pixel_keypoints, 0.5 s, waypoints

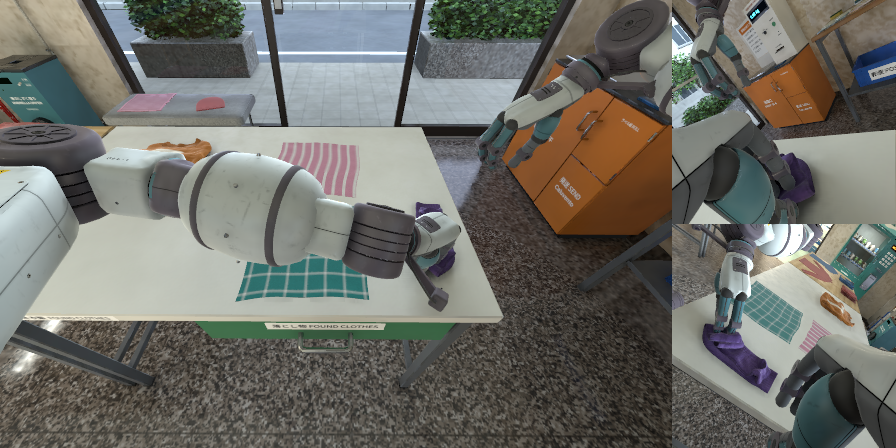R 378 -143 584, -1 67 74, -100 2 -2, 31, tips 21 32 153, 30 83 155, 6 84 154. L 192 74 538, 18 53 83, -73 64 -25, 11, tips 21 -42 153, 30 -73 155, 6 -74 155. Base. Head 0 48. Camera 1275, 0 -67 -74

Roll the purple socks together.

R696325500676404500657404501t500500500i500500500m500500499 L600507510589555510594546505t500493500i500512499m500510500 B500500500
